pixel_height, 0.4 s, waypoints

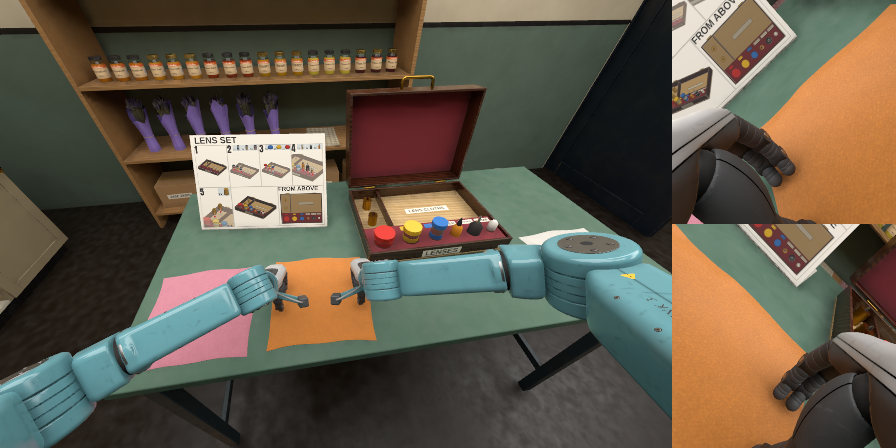R 59 579 384, 0 100 2, -9 -2 100, 44, tips 15 17 125, 21 76 126, 4 76 125. L -140 580 366, 0 100 2, 9 2 -100, 44, tips 15 -18 124, 21 -76 126, 4 -76 125. Base. Head -5 42. Camera 595, 0 67 74, 100 0 0

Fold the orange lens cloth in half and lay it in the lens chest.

R357290012500500500501t501500500i500500500m500500500 L281296011500500500501t500500500i500499499m500500500 E501500
